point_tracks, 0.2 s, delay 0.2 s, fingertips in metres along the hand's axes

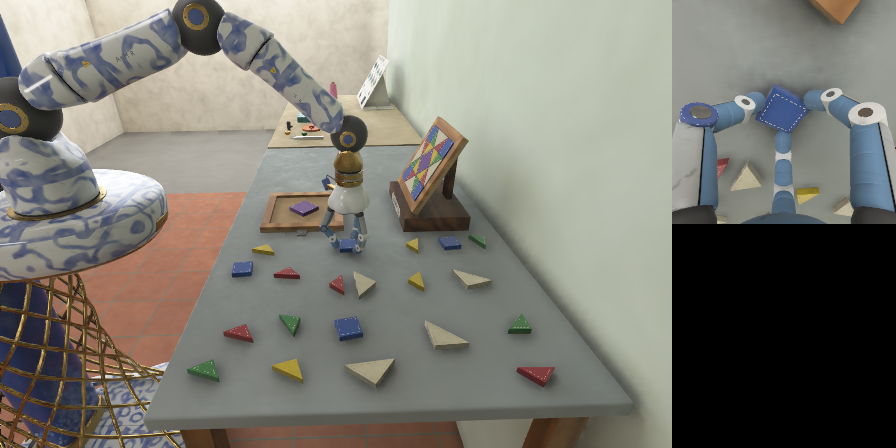R 30 42 851, 1 87 49, 100 -5 5, 43, tips 0 -29 146, 27 15 146, -26 14 146. Base. Camera 470, -1 -87 -49
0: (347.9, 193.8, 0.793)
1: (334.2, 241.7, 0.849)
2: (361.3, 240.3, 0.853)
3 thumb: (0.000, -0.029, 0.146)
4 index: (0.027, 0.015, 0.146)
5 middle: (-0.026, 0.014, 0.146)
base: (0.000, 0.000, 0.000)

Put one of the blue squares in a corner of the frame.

0: (341.7, 176.5, 0.806)
1: (331.8, 224.6, 0.863)
2: (352.3, 223.8, 0.865)
3 thumb: (0.000, -0.024, 0.145)
4 index: (0.019, 0.011, 0.144)
5 middle: (-0.019, 0.011, 0.144)
